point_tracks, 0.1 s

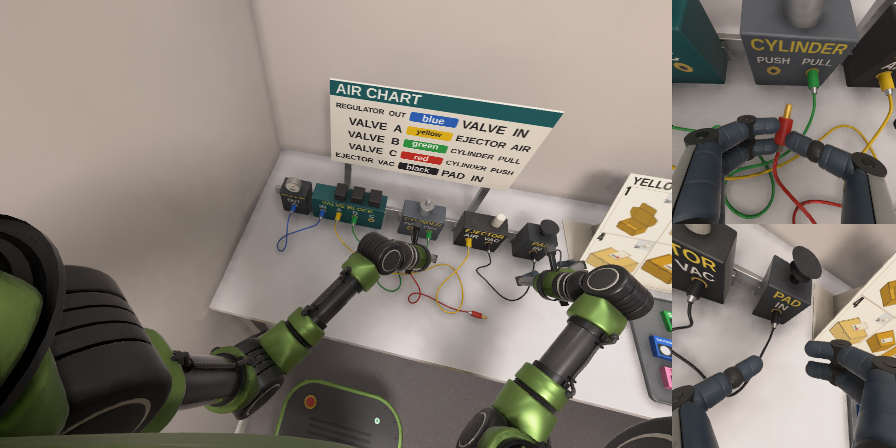R 528 116 784, 43 -10 90, 86 -27 -44, 40, tips 0 -29 129, 12 28 131, -12 28 130. L 210 74 870, 23 -3 97, 94 26 -21, 5, tips 0 10 126, 12 -12 132, -12 -13 131. Base. Camera 839, 0 -54 -84
0: (556.5, 282.6, 0.677)
1: (533.0, 272.0, 0.798)
2: (561.0, 267.1, 0.771)
3: (0.000, -0.029, 0.129)
4: (0.012, 0.028, 0.131)
5: (-0.012, 0.028, 0.130)
10: (411.3, 255.2, 0.753)
11: (415.3, 251.0, 0.867)
12: (406.4, 248.5, 0.872)
13: (0.000, 0.010, 0.126)
14: (0.012, -0.012, 0.132)
15: (-0.012, -0.013, 0.131)
base: (0.000, 0.000, 0.000)

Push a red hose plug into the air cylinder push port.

0: (556.4, 282.5, 0.677)
1: (533.1, 271.9, 0.798)
2: (560.8, 267.1, 0.771)
3: (0.000, -0.030, 0.129)
5: (-0.012, 0.029, 0.130)
10: (413.0, 250.8, 0.784)
11: (410.8, 243.0, 0.902)
12: (403.8, 242.3, 0.904)
13: (0.000, -0.008, 0.113)
14: (0.012, 0.007, 0.119)
15: (-0.012, 0.004, 0.120)
